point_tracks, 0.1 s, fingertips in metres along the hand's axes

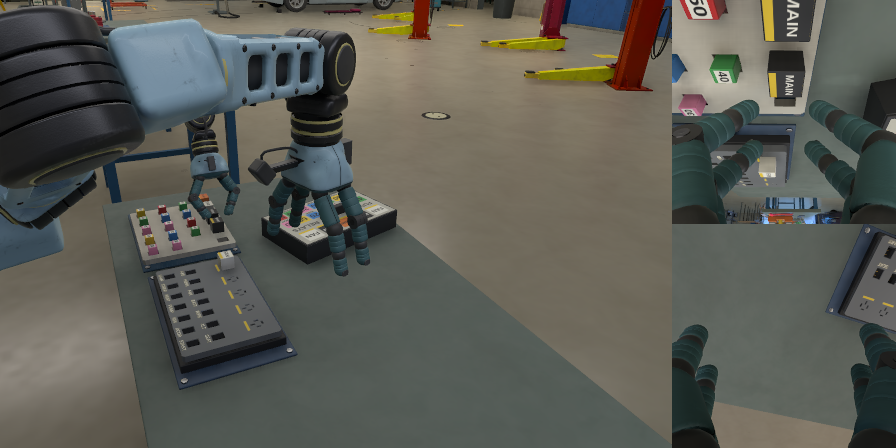R -25 20 673, -2 89 46, -68 -35 64, 112, tips 19 -66 131, 19 66 131, -19 66 131, -19 -66 131. L -277 -29 1227, 18 98 4, 90 -18 39, 37, tips 19 26 131, 19 -27 131, -19 -26 131, -19 25 131. Base. Camera 599, 2 -89 -46
0: (315.6, 149.0, 0.618)
1: (351.4, 258.9, 0.631)
2: (283.1, 221.0, 0.715)
3 thumb: (0.019, -0.066, 0.131)
4 index: (0.019, 0.066, 0.131)
5 middle: (-0.019, 0.066, 0.131)
6 ring: (-0.019, -0.066, 0.131)
10: (206.4, 159.4, 1.222)
11: (228.0, 208.3, 1.238)
12: (203.8, 212.5, 1.216)
13 thumb: (0.019, 0.026, 0.131)
14 index: (0.019, -0.027, 0.131)
15 middle: (-0.019, -0.026, 0.131)
16 ring: (-0.019, 0.025, 0.131)
base: (0.000, 0.000, 0.000)

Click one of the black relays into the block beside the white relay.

0: (315.7, 149.2, 0.618)
1: (351.6, 259.1, 0.630)
2: (283.3, 221.2, 0.715)
10: (206.4, 160.0, 1.228)
11: (227.9, 208.7, 1.244)
12: (204.0, 212.8, 1.222)
13 thumb: (0.019, 0.027, 0.131)
14 index: (0.019, -0.026, 0.131)
16 ring: (-0.019, 0.026, 0.131)
